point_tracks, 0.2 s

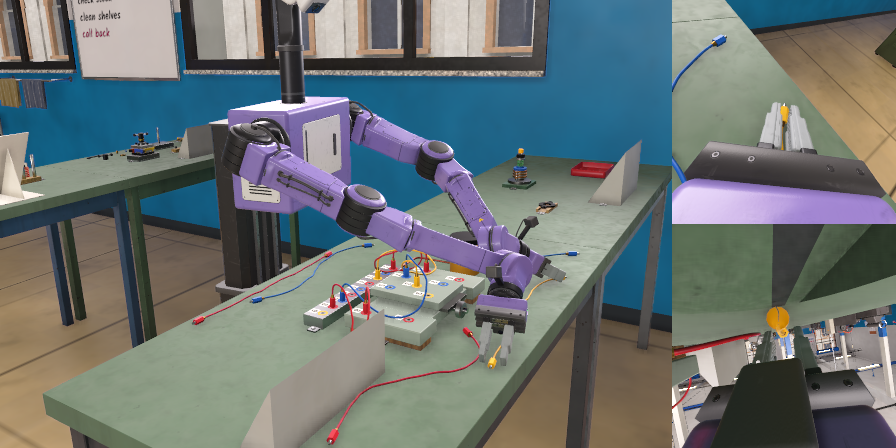R 296 247 1189, -32 72 -62, 92 8 -38, 28. L 549 124 1570, 84 38 38, 29 26 -92, 12. Base. Camera 605, -3 -96 -29
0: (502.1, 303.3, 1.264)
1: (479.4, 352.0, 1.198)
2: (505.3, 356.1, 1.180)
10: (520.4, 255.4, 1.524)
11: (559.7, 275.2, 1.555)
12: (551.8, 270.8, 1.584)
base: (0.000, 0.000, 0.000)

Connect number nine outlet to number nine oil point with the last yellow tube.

0: (502.2, 303.5, 1.264)
1: (486.9, 353.3, 1.193)
2: (497.7, 355.0, 1.185)
10: (520.5, 255.5, 1.524)
11: (558.3, 274.4, 1.561)
12: (553.3, 271.7, 1.579)
